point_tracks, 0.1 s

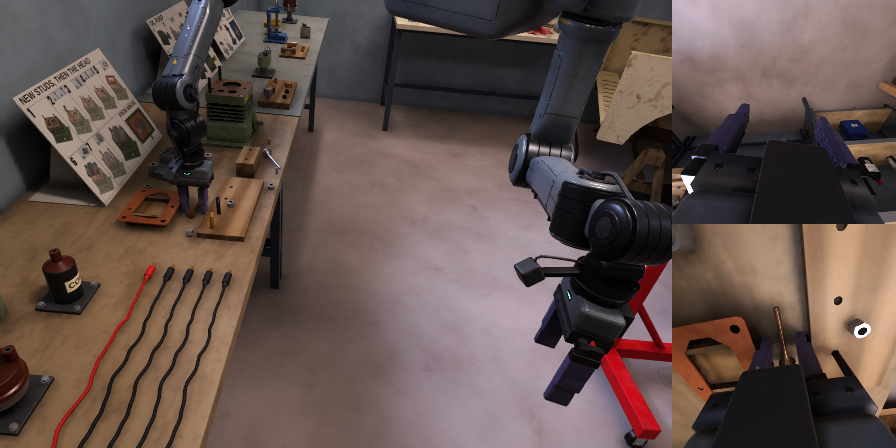R -351 -42 1176, -8 82 57, 100 9 1, 35. L 285 184 622, -19 84 50, -25 45 -86, 94. Base. Camera 673, 8 -82 -57
0: (189.2, 163.0, 1.108)
1: (182.8, 205.0, 1.176)
2: (204.7, 207.1, 1.177)
10: (594.5, 292.7, 0.562)
11: (558.5, 396.0, 0.574)
12: (546.0, 334.4, 0.671)
base: (0.000, 0.000, 0.000)

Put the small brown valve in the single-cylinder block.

0: (189.1, 163.0, 1.108)
1: (182.7, 205.0, 1.176)
2: (204.6, 207.0, 1.177)
